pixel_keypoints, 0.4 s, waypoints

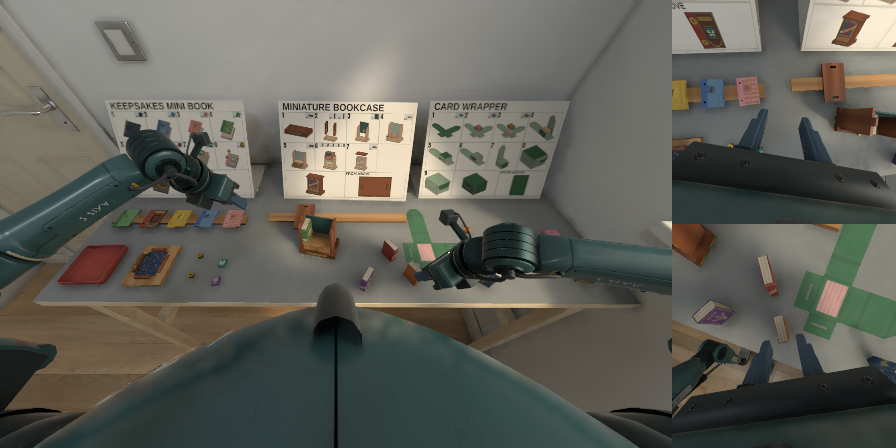R 208 110 515, -20 35 91, 84 -41 34, 34. L -254 -54 550, 12 25 96, 96 23 -17, 44. Base. Head 0 50. Camera 541, 0 -65 -76

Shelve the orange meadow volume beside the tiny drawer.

R616571578576590563591574561 L362434500
